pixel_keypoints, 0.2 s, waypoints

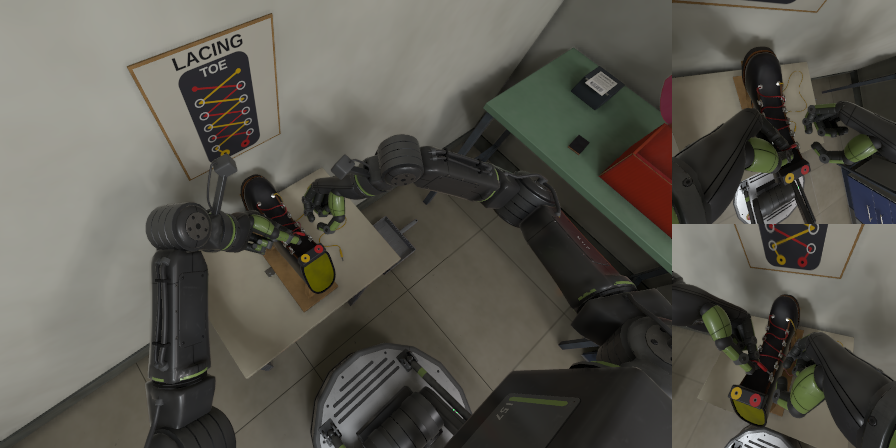R -41 5 659, -35 83 43, -61 -55 57, 6, tips 18 32 107, 18 62 108, 7 43 74, -10 40 66, -21 39 60. L -82 26 632, 84 32 43, 36 26 -89, 0, tips 14 -41 124, 17 -51 125, 7 -44 68, -10 -41 61, -21 -40 54. Base. Camera 800, 11 -42 -90

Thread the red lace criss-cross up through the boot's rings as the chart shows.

R504422506481506501476497495t500500500i500500500m500500500l500500500 L394486494t501495499i500505498m500500499r500500500l501500500 B500500500
